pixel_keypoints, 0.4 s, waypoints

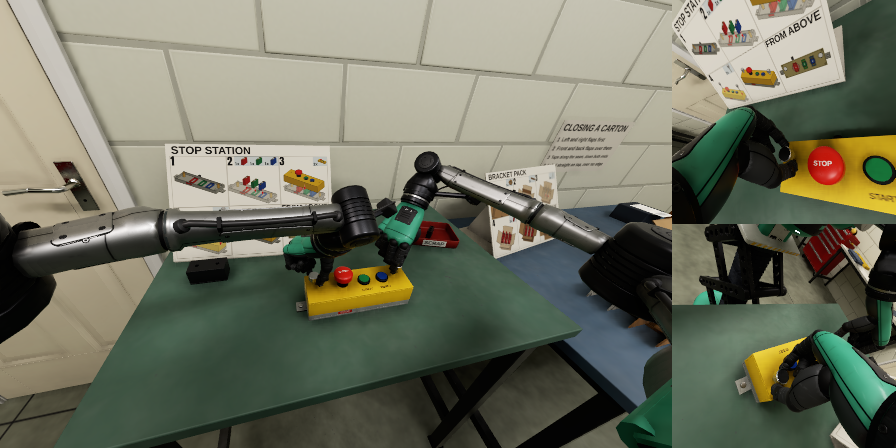R 139 92 508, -6 84 53, -61 39 -69, 9, tips 15 30 124, 15 65 125, 6 44 74, -10 40 66, -21 39 60. L -45 106 464, -6 85 53, 66 43 -62, 10, tips 15 -29 124, 15 -64 125, 7 -44 74, -10 -40 66, -22 -39 59. Base. Camera 1297, 5 -85 -53

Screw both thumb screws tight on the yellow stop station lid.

R572492499564558482556559517t502522492i504476491m500500495r500500495l501500496 L478503497477581499478570496t502477492i504522492m500500495r500500496l501500497 B500500500
